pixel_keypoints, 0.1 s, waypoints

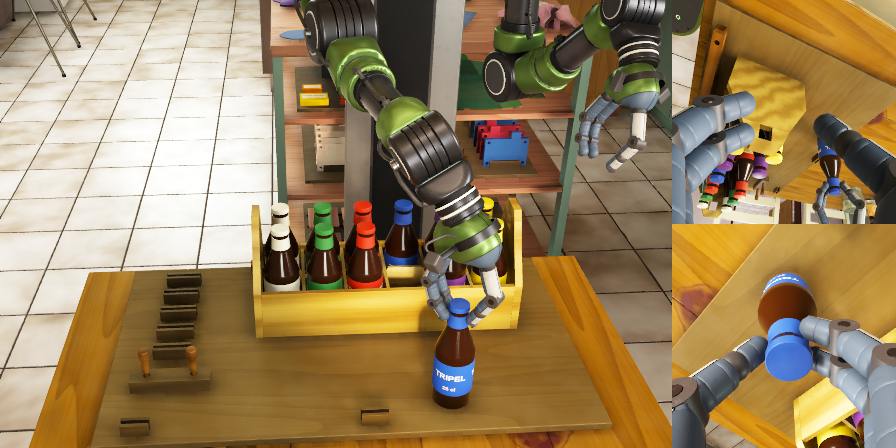R 169 118 1127, 0 86 51, -80 -30 51, 20, tips 0 -18 146, 12 19 147, -12 20 148. L 421 -110 1317, -31 88 35, 41 46 -78, 39, tips 0 29 145, 12 -27 146, -12 -27 146. Base. Camera 1599, 0 -86 -51

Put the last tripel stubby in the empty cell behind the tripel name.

R631515500631632504615623496t500510496i500494497m500492497 L795290500774406502751386499t500500500i500500500m500500500 B500500500
